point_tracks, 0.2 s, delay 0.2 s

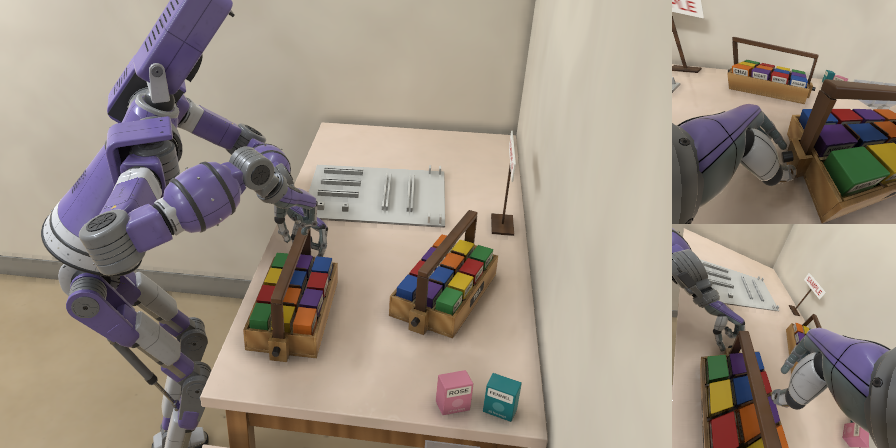R -86 19 1562, 0 85 53, 81 -32 50, 16, tips 14 25 124, 15 69 125, 6 43 74, -10 40 66. L -69 83 1804, -10 98 -19, -99 -7 13, 16, tips 15 -25 124, 15 -69 125, 7 -44 69, -10 -40 65. Base. Camera 1064, 0 -85 -53
0: (293.0, 182.7, 1.499)
1: (287.9, 234.5, 1.553)
2: (301.9, 229.1, 1.571)
3: (0.014, 0.025, 0.124)
4: (0.015, 0.069, 0.125)
5: (0.006, 0.043, 0.074)
6: (-0.010, 0.040, 0.066)
10: (312.3, 209.4, 1.827)
11: (300.1, 256.0, 1.807)
12: (314.4, 257.1, 1.802)
13: (0.015, -0.025, 0.124)
14: (0.015, -0.069, 0.125)
15: (0.007, -0.044, 0.069)
16: (-0.010, -0.040, 0.065)
base: (0.000, 0.000, 0.000)

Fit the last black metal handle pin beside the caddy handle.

3: (0.015, 0.025, 0.124)
4: (0.015, 0.068, 0.125)
6: (-0.010, 0.040, 0.065)
10: (313.2, 207.4, 1.836)
11: (301.1, 253.7, 1.815)
12: (315.3, 254.8, 1.811)
15: (0.007, -0.043, 0.072)
16: (-0.010, -0.040, 0.066)
